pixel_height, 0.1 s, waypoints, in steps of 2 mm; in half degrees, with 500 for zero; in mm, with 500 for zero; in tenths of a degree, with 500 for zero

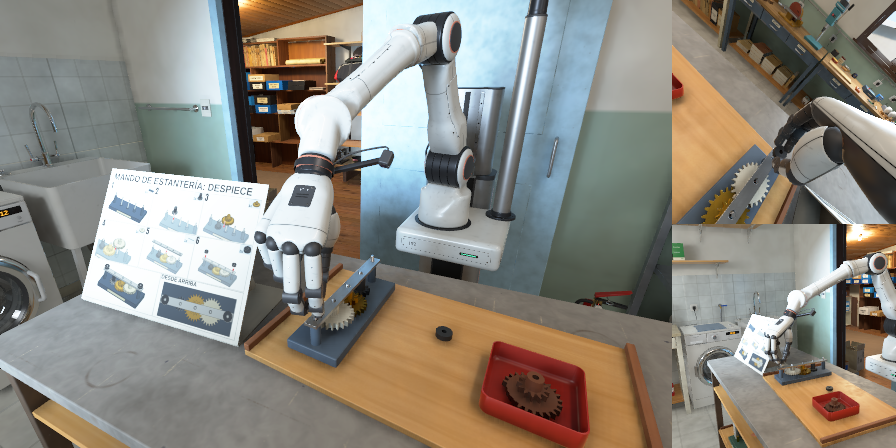R -38 322 466, 0 100 -1, -27 0 -96, 18, tips 21 47 176, 34 88 178, 9 85 177, -14 61 79, -31 60 72. Base. Camera 1306, -1 38 92, 100 2 0

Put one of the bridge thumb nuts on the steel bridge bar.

R314296492500502500486t501509498i499493498m500497498r500500500l501499501 B500500500
